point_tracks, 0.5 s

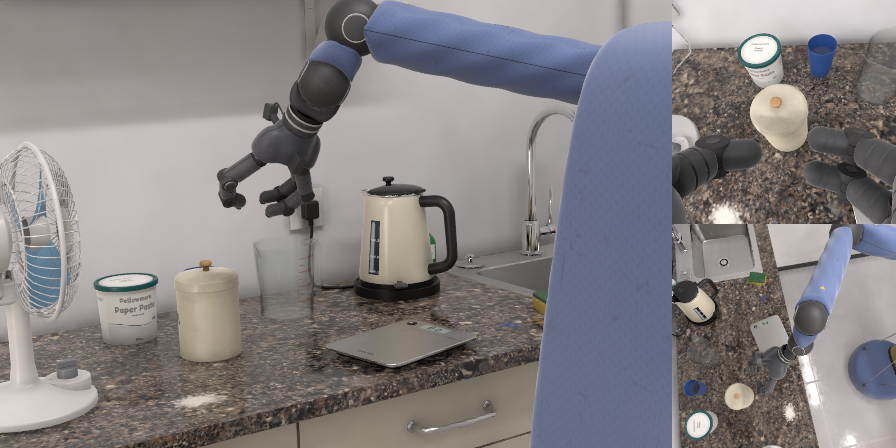R -137 -29 1700, -45 69 57, 81 5 58, 35, tips 0 -29 159, 15 28 160, -15 28 160. Camera 538, -4 -98 -18
0: (282.3, 152.0, 1.632)
1: (236.5, 204.4, 1.684)
2: (265.2, 206.4, 1.716)
3: (0.000, -0.029, 0.159)
4: (0.015, 0.028, 0.160)
5: (-0.015, 0.028, 0.160)

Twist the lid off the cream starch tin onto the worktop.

0: (224.4, 160.6, 1.667)
1: (192.5, 219.8, 1.720)
2: (218.3, 212.5, 1.756)
